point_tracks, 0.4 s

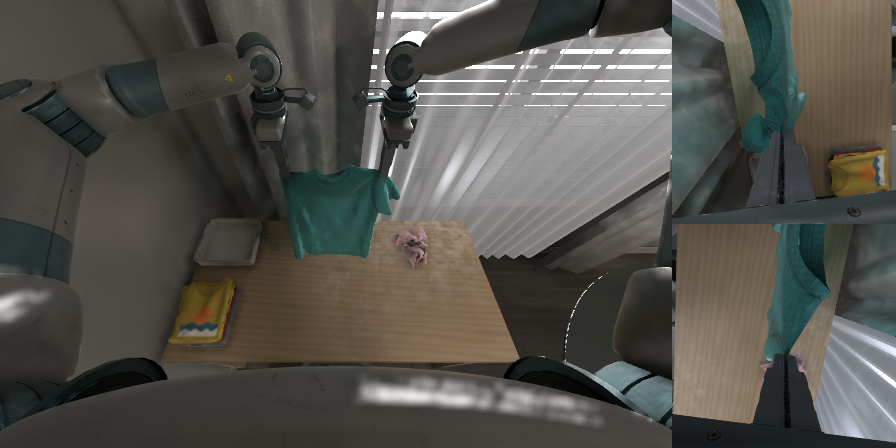R 130 -144 613, 0 58 81, -1 -81 58, 2. L -138 -142 613, 0 58 81, 1 81 -58, 3. Base. Head 0 54. Camera 1659, 0 -58 -82
0: (391.7, 130.1, 0.516)
1: (383.1, 173.1, 0.607)
2: (382.0, 167.6, 0.620)
10: (274.9, 130.9, 0.516)
11: (284.1, 173.9, 0.606)
12: (285.0, 168.3, 0.620)
base: (0.000, 0.000, 0.000)
head: (-0.002, 0.951)

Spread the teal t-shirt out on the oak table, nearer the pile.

0: (387.5, 118.5, 0.566)
1: (380.4, 159.4, 0.658)
2: (379.6, 155.0, 0.670)
10: (278.3, 119.3, 0.566)
11: (286.3, 160.4, 0.658)
12: (287.1, 155.6, 0.670)
